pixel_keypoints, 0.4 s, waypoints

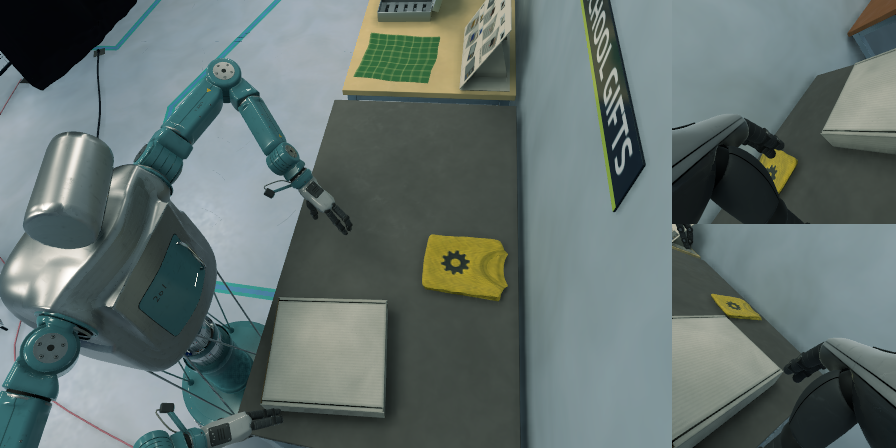R -182 436 975, 28 32 90, 92 -36 -16, 96, tips 15 -12 123, 21 105 124, 4 107 125. L -16 -3 1250, 29 64 71, -74 -32 59, 96, tips 15 12 123, 21 -106 124, 4 -107 125. Base. Camera 1230, -13 -56 -82

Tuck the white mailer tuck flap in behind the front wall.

done
